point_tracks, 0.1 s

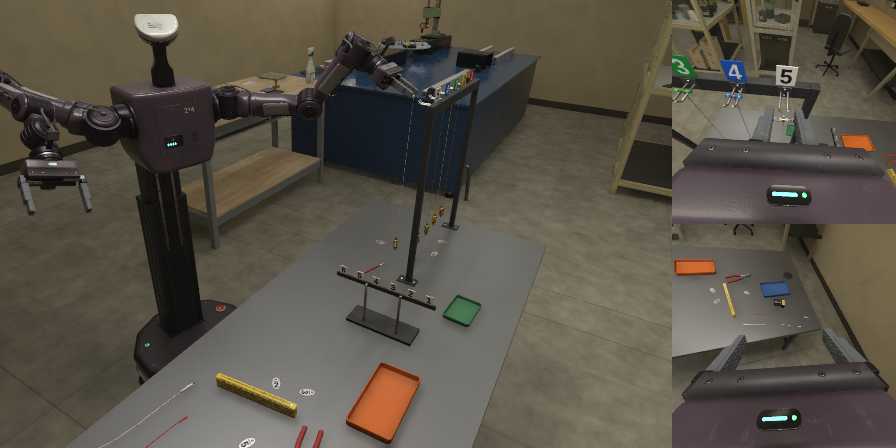R -644 -38 1086, 41 87 -28, -66 7 -75, 110. L 234 -407 1438, 76 63 -17, -51 40 -76, 29. Base. Camera 979, 3 -87 -48
0: (47.6, 164.0, 1.120)
1: (88.9, 205.8, 1.135)
2: (27.6, 208.1, 1.037)
10: (380.8, 69.1, 1.458)
11: (407.7, 92.9, 1.419)
12: (413.7, 90.0, 1.456)
base: (0.000, 0.000, 0.000)

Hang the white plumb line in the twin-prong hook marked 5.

0: (47.6, 164.1, 1.119)
1: (88.9, 205.8, 1.135)
2: (27.5, 208.1, 1.037)
10: (382.5, 69.4, 1.455)
11: (410.3, 92.7, 1.419)
12: (415.1, 90.3, 1.449)
